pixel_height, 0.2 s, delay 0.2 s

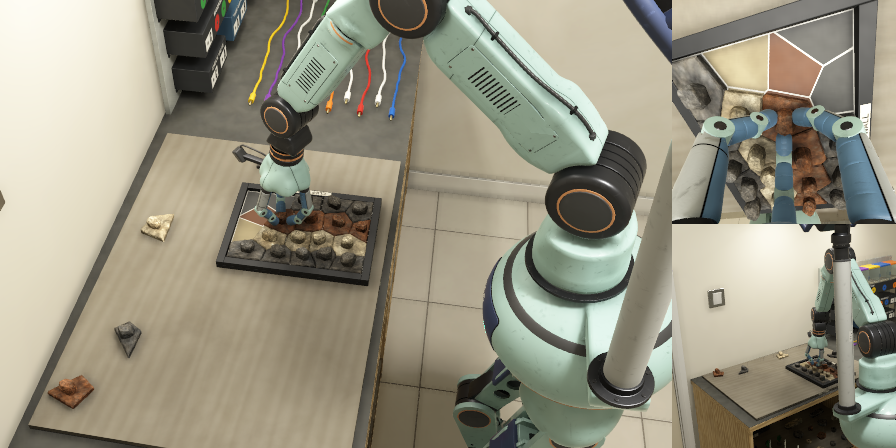R -91 1099 1041, -9 100 -1, 79 8 61, 18, tips 0 -16 146, 16 9 146, -15 9 145. Base. Camera 1145, 1 73 68, 100 -1 0

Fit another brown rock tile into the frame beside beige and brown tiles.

R281209061500500500528t500485501i511507501m488507501 B500500500
